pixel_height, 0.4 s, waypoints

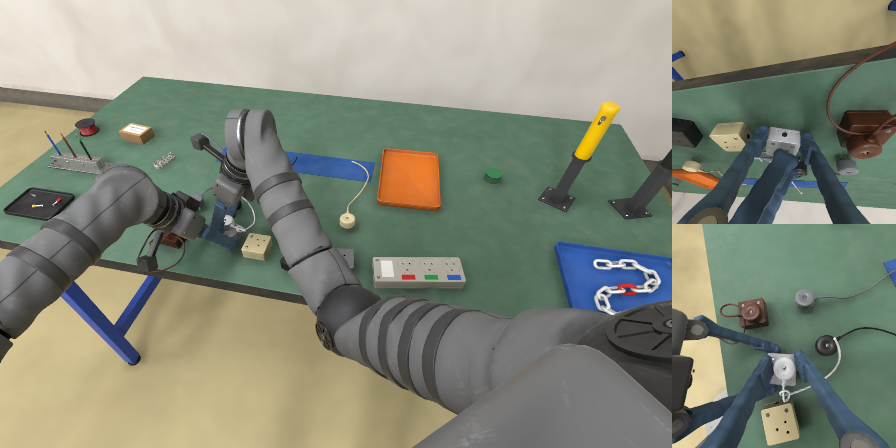R -241 559 550, -42 90 12, 31 2 95, 33. L -251 584 520, 26 87 43, -85 0 52, 48. Camera 607, 0 72 69, 100 0 0

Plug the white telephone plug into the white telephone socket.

R223221039499500499489 L218237020500500500489
